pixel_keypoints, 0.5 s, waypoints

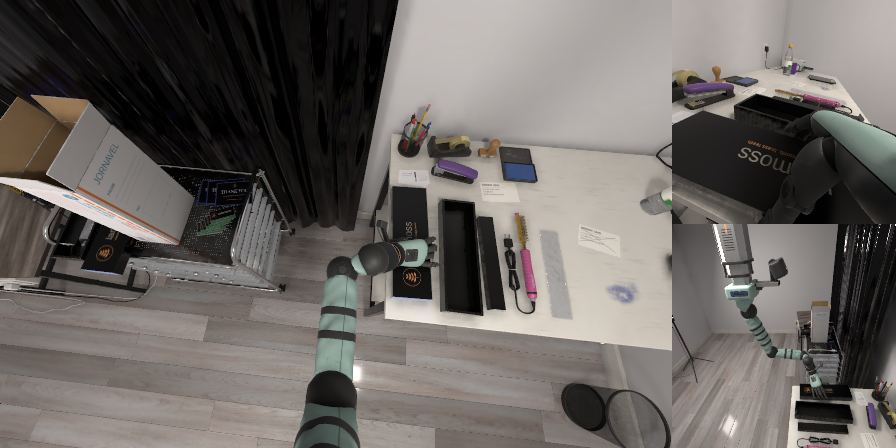R 230 54 799, 15 -10 98, 99 4 -14, 96, tips 12 -15 121, 27 115 120, 5 107 125, -16 110 121, -44 122 85. Base. Camera 798, 0 -36 -93

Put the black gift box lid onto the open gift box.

R584534435557521446597524444t500514504i501502499m500492501r501492503l499501499 B500500500
